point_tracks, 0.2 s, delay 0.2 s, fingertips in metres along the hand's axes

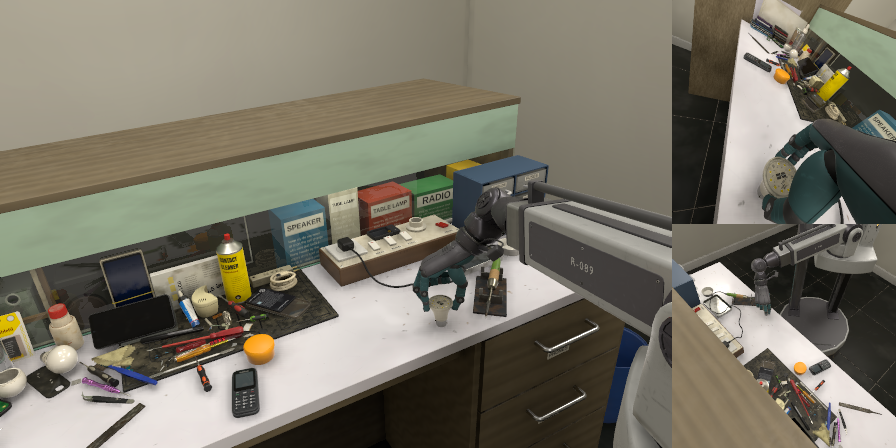R 213 165 999, 6 93 35, -98 0 18, 41, tips 15 16 122, 24 73 123, 6 72 123, -8 30 74, -17 31 65. Camera 653, -8 -90 -43
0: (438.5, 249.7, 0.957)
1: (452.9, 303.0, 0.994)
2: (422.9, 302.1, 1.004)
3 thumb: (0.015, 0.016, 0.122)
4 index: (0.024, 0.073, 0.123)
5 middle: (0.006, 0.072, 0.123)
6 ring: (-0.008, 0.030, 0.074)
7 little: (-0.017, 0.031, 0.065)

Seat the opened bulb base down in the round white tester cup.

0: (438.4, 246.3, 0.954)
1: (449.2, 299.8, 0.992)
2: (426.3, 299.2, 1.000)
3 thumb: (0.016, 0.023, 0.121)
4 index: (0.024, 0.068, 0.123)
5 middle: (0.006, 0.069, 0.122)
6 ring: (-0.008, 0.029, 0.069)
7 little: (-0.016, 0.031, 0.062)
